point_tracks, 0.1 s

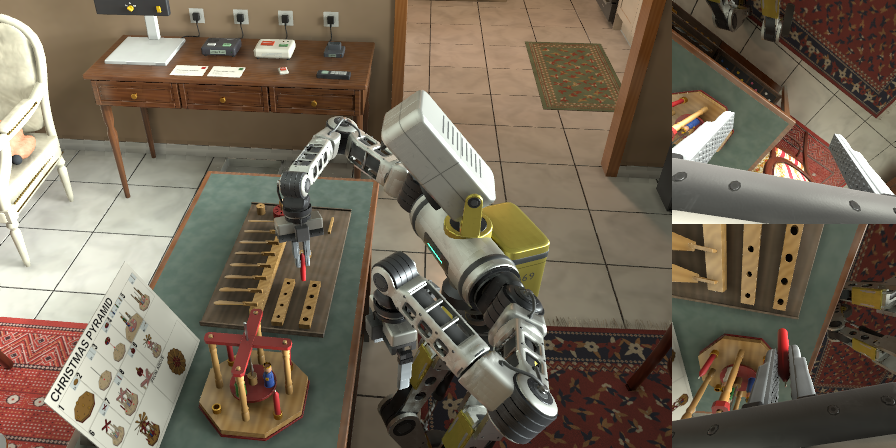R -84 92 1662, 6 89 45, 96 -18 21, 13. L 102 250 1241, 2 80 60, 32 56 -76, 110. Base. Camera 2097, -2 -80 -60
0: (297.0, 216.9, 1.607)
1: (294.9, 261.0, 1.658)
2: (307.6, 258.6, 1.665)
10: (391.6, 310.8, 1.169)
11: (403.2, 383.3, 1.192)
12: (376.7, 333.1, 1.291)
base: (0.000, 0.000, 0.000)

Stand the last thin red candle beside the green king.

0: (297.2, 216.9, 1.607)
1: (297.4, 260.6, 1.660)
2: (305.2, 259.1, 1.664)
10: (391.8, 310.9, 1.169)
11: (403.4, 383.4, 1.192)
12: (376.9, 333.2, 1.291)
base: (0.000, 0.000, 0.029)
